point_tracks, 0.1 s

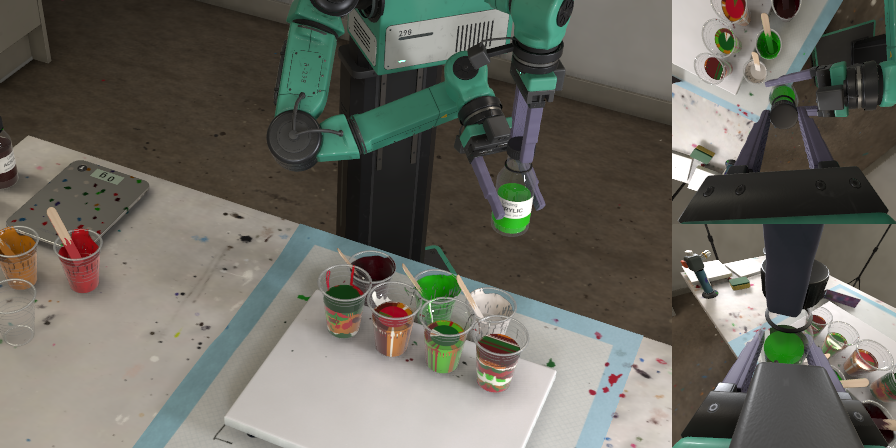R 273 -28 1679, 30 89 -34, -93 21 -29, 56. L 270 -116 1627, -2 77 64, -17 -64 75, 39. Camera 1264, 2 -77 -64
0: (489.1, 135.5, 1.720)
1: (539.6, 199.4, 1.690)
2: (494.6, 209.9, 1.669)
10: (532.0, 72.8, 1.550)
11: (514.9, 131.6, 1.649)
12: (526.9, 155.3, 1.605)

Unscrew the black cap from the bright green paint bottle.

0: (484.8, 138.3, 1.728)
1: (531.3, 203.2, 1.696)
2: (492.1, 211.9, 1.678)
10: (534.2, 56.6, 1.534)
11: (517.8, 118.8, 1.630)
12: (527.9, 138.5, 1.592)
